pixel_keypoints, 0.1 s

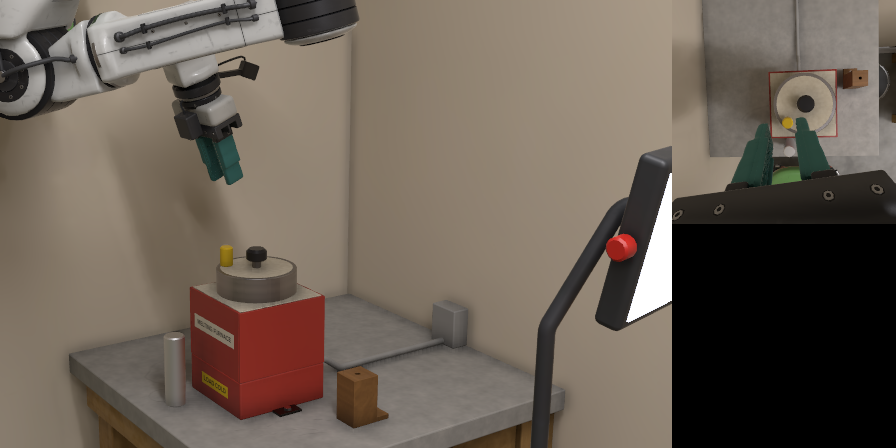R -167 -77 1690, 24 85 46, 69 18 -70, 27. Base. Camera 713, 1 -97 -26

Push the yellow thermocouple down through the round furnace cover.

done
